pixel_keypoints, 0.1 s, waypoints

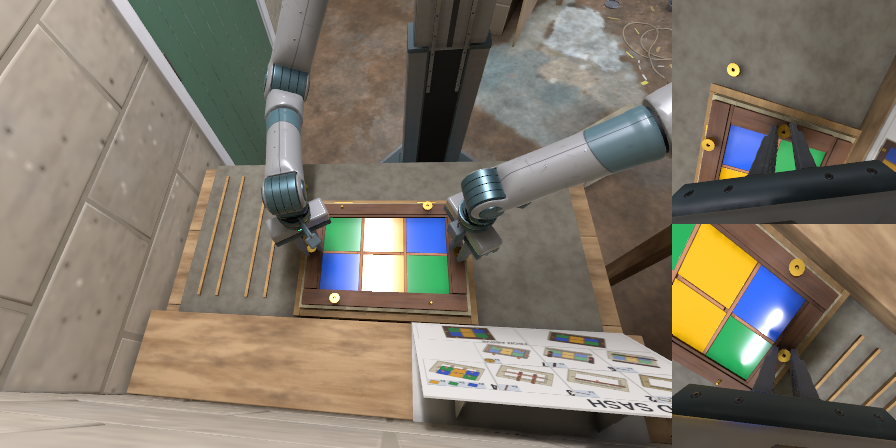R -61 59 889, 13 44 89, -91 41 -7, 21. L 289 63 833, 13 44 89, 37 81 -46, 22. Base. Camera 881, -13 -44 -89

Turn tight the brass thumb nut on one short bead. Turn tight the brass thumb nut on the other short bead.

R464502500483526502465540499 L631506501628553498615525503 B500500500
